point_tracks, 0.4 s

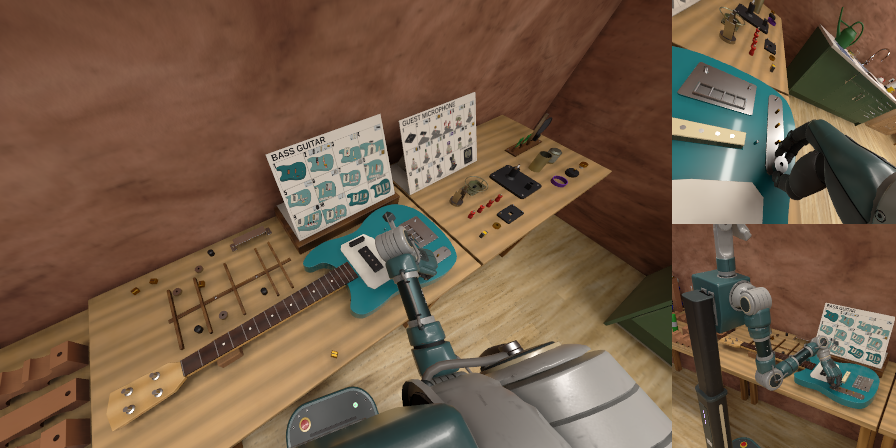R 238 142 762, -1 60 80, 99 -11 9, 16, tips 14 30 124, 24 61 125, 5 61 124, -10 43 56, -22 42 51. Base. Head -17 53. Camera 769, 0 -60 -80
0: (424.4, 249.1, 0.666)
1: (407.1, 270.1, 0.761)
2: (418.6, 268.7, 0.764)
3: (0.014, 0.030, 0.124)
4: (0.024, 0.061, 0.125)
5: (0.005, 0.061, 0.124)
6: (-0.010, 0.043, 0.056)
7: (-0.022, 0.042, 0.051)
base: (0.000, 0.000, 0.000)
head: (-0.301, 0.921)

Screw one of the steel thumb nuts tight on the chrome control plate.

0: (423.8, 248.2, 0.669)
1: (406.5, 267.1, 0.768)
2: (419.1, 270.8, 0.760)
3: (0.015, 0.030, 0.124)
4: (0.024, 0.064, 0.125)
5: (0.005, 0.063, 0.125)
7: (-0.021, 0.042, 0.051)
base: (0.000, 0.000, -0.001)
head: (-0.303, 0.921)
